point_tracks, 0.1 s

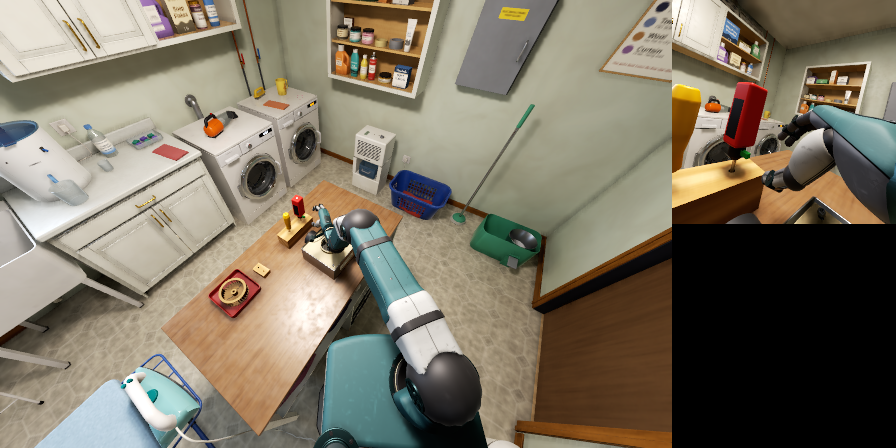R -104 -36 1091, -52 -2 85, 13 -99 6, 52, tips 15 14 125, 23 81 125, 6 81 125. Base. Camera 955, 0 -63 -78
0: (325.7, 215.4, 0.988)
1: (312.7, 223.1, 1.088)
2: (314.7, 208.4, 1.093)
3: (0.015, 0.014, 0.125)
4: (0.023, 0.081, 0.125)
5: (0.006, 0.081, 0.125)
base: (0.000, 0.000, 0.000)

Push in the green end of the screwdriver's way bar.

0: (325.8, 215.5, 0.988)
1: (312.7, 223.6, 1.088)
2: (314.7, 207.9, 1.093)
3: (0.015, 0.010, 0.125)
4: (0.024, 0.083, 0.125)
5: (0.006, 0.084, 0.125)
